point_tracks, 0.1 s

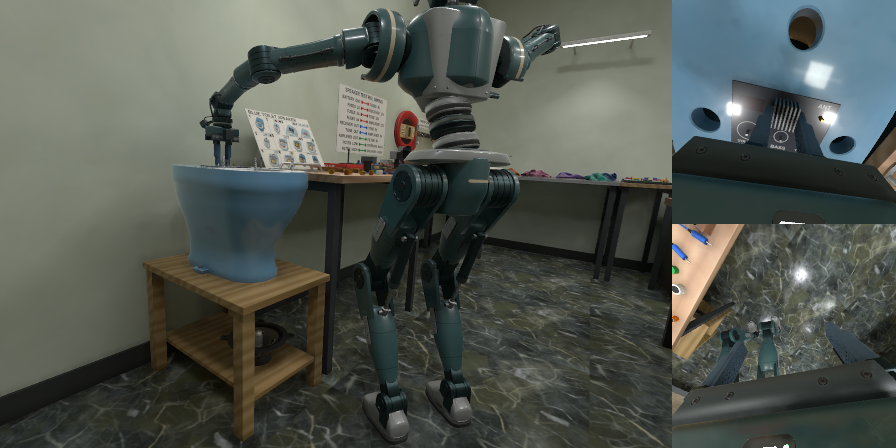R 495 -417 1414, -5 98 18, 94 -1 33, 110. L -411 -225 1224, -5 98 18, 60 -11 79, 30. Base. Camera 846, 5 -98 -18
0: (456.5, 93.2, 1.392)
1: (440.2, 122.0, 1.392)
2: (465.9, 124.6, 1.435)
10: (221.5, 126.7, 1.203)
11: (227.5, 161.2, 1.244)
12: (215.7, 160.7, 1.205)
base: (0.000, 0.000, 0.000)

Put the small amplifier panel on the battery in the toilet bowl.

10: (221.5, 127.1, 1.204)
11: (225.8, 161.4, 1.239)
12: (217.7, 161.1, 1.211)
